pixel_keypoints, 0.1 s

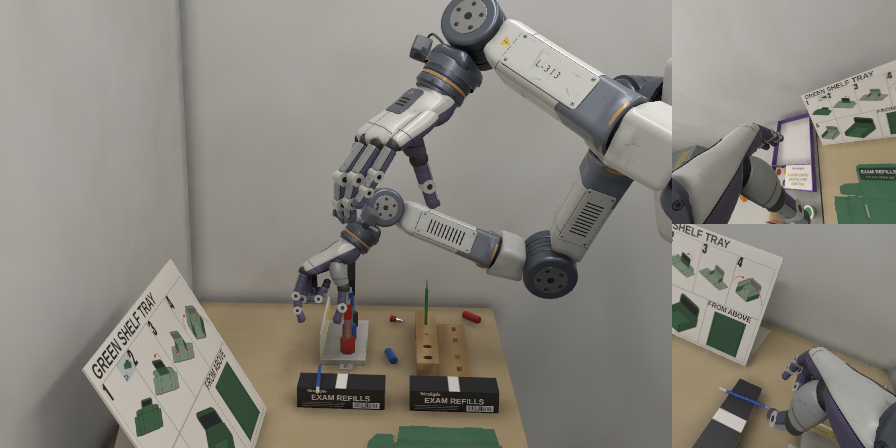R -28 160 1602, -3 100 -8, -100 -2 6, 29, tips 15 17 125, 15 79 125, 7 43 74, -10 40 66, -21 39 59. L 60 -23 1066, 0 96 27, 92 -11 38, 96, tips 15 12 123, 21 -106 124, 4 -106 125, -13 -107 122, -28 -104 102. Base. Camera 718, 0 -96 -27

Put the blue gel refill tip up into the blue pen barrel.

R487548522494647509474646509t500509500i500488500m500500500r500500499l500500500 L552315500 B500500500
